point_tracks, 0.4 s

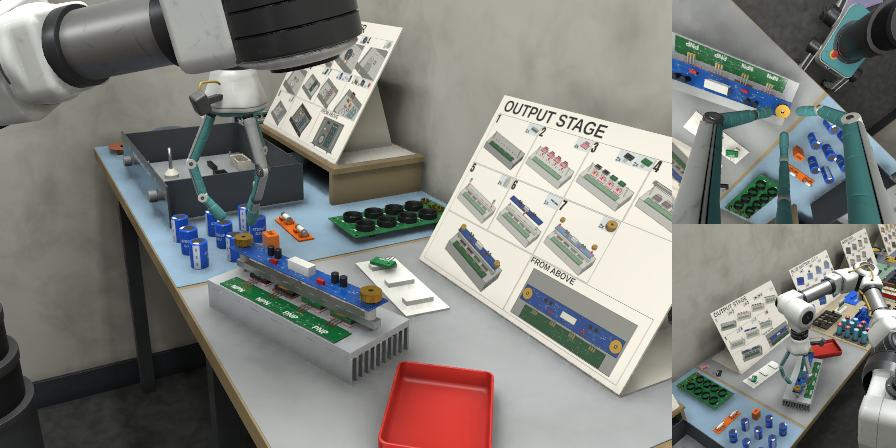R -135 -17 951, 0 93 36, -60 -29 75, 41, tips 0 -26 199, 24 14 199, -24 14 199. Base. Camera 1246, 0 -93 -36
0: (235.7, 128.0, 0.907)
1: (251.3, 217.0, 0.928)
2: (230.0, 205.2, 0.973)
3: (0.000, -0.026, 0.199)
4: (0.024, 0.014, 0.199)
5: (-0.024, 0.014, 0.199)
base: (0.000, 0.000, 0.000)

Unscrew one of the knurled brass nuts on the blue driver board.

0: (234.2, 131.3, 0.909)
1: (250.0, 220.1, 0.929)
2: (228.5, 208.0, 0.975)
3: (0.000, -0.027, 0.200)
